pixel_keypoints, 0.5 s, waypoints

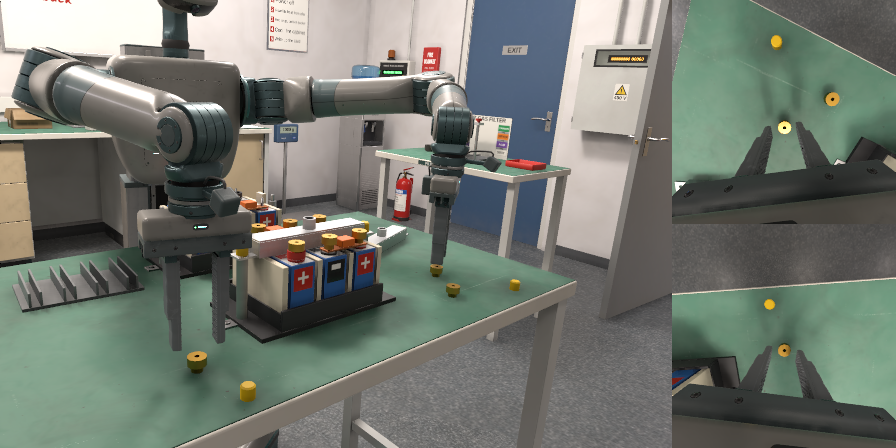R -179 144 687, -5 96 26, -88 8 -47, 44. L 209 62 1083, -5 96 26, -29 23 -93, 44. Base. Camera 378, 5 -96 -26

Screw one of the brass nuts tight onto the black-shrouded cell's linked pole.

R360532500 L606472504598563504602550504 B500500500
